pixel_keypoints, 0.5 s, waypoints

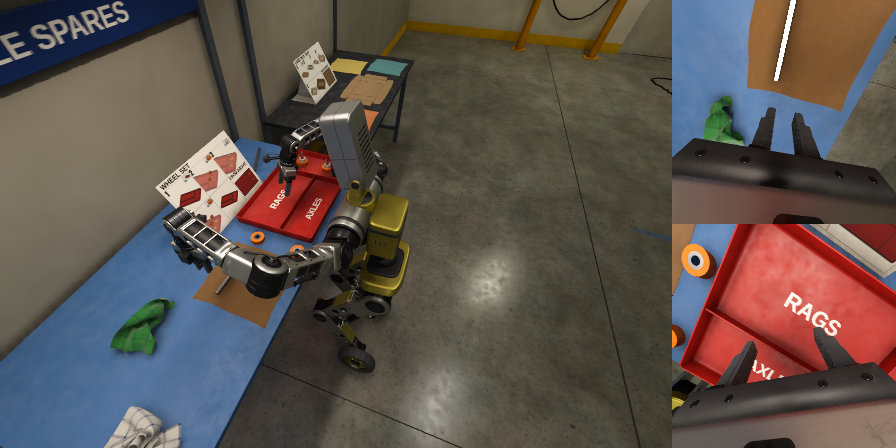R -227 -161 1346, -22 73 65, -40 -67 62, 80. L -411 134 964, 0 67 74, 94 26 -24, 25. Base. Camera 1005, 0 -68 -74

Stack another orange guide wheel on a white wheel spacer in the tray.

R423453423430501426415482418 L355527500 B500500500
